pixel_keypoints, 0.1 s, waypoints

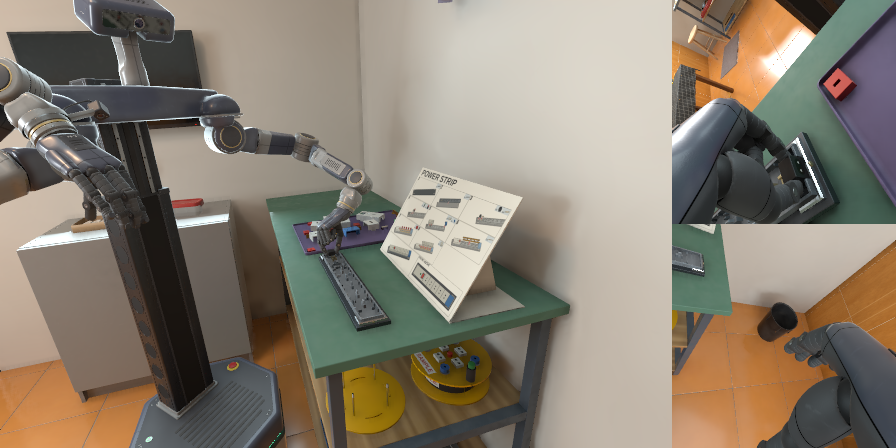R -369 -14 546, 7 94 33, 93 6 -35, 96, tips 15 -12 123, 21 106 124, 4 106 125, -13 107 122, -28 104 102. L -14 86 1046, 11 99 10, 97 -13 22, 7, tips 15 -32 124, 15 -63 125, 6 -45 63, -10 -43 56, -22 -42 51. Base. Camera 454, -6 -94 -33

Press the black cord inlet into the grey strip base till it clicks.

R258375501257483501304489500t500500500 L490482499498537498492537501t504464482i508538480m500500500r500501500l501501501 B500500500
